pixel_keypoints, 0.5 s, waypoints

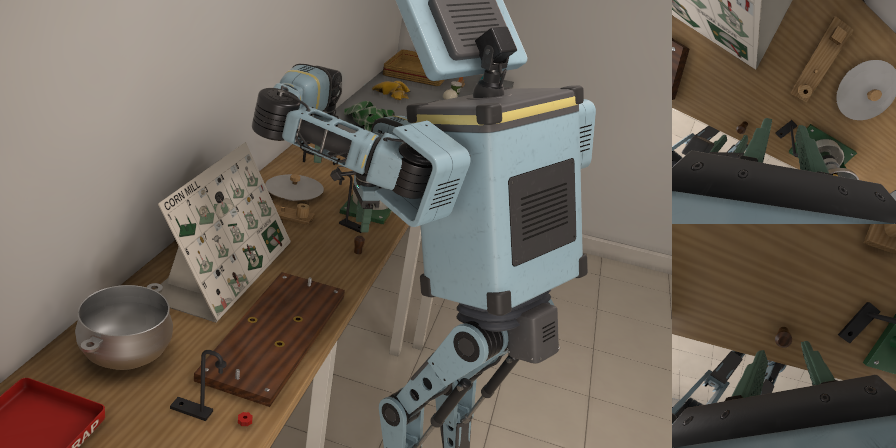R 71 -4 2005, -10 88 47, -19 -48 85, 48. L -49 -188 2031, -10 88 47, 1 -47 88, 34. Base. Camera 1020, 10 -88 -47

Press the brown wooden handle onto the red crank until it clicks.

R530436500528506500522487500 L475337487472394487471406487
